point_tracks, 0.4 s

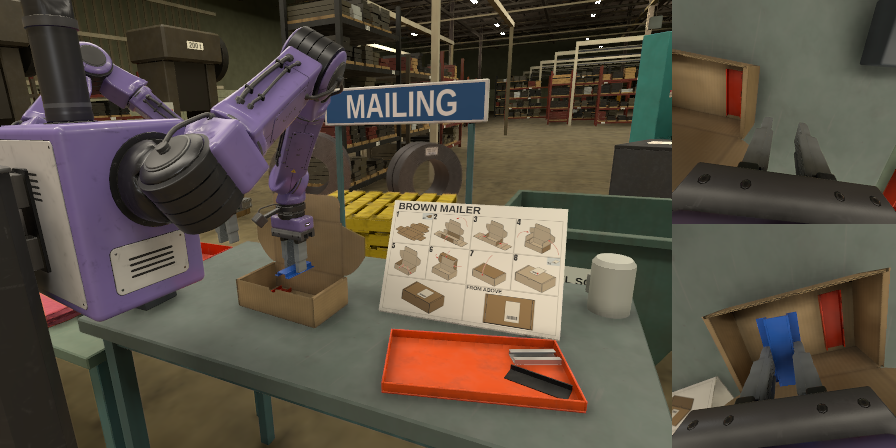R -98 99 1025, 5 96 26, -80 -12 59, 26. L -285 36 1129, 13 97 21, -82 -1 57, 30. Base. Camera 476, -4 -96 -27
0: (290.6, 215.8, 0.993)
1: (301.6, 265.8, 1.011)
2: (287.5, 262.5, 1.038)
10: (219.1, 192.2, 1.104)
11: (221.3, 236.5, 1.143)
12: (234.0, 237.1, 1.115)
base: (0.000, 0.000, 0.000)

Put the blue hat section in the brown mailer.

0: (280.1, 238.0, 1.038)
1: (287.1, 284.3, 1.064)
2: (281.0, 282.8, 1.075)
10: (219.2, 192.2, 1.104)
11: (221.3, 236.5, 1.143)
12: (234.1, 237.1, 1.114)
